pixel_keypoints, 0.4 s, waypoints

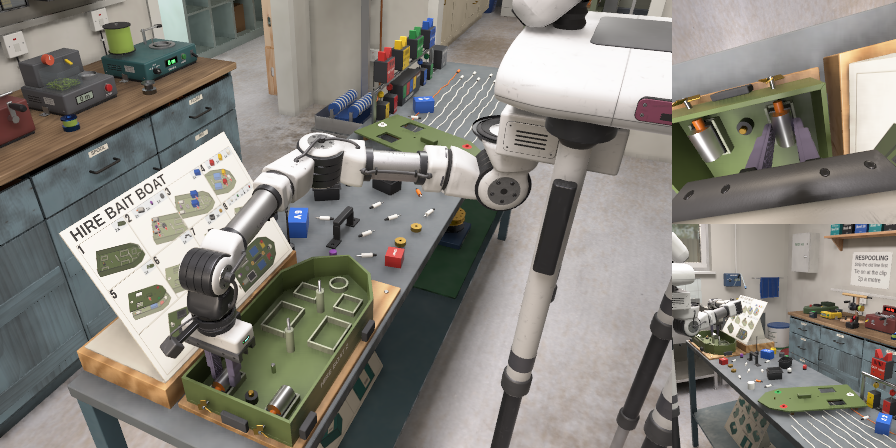R -189 258 965, 2 83 55, -89 -23 39, 27. Base. Camera 790, -2 -84 -55

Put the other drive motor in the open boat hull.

R380646501404731499377714503
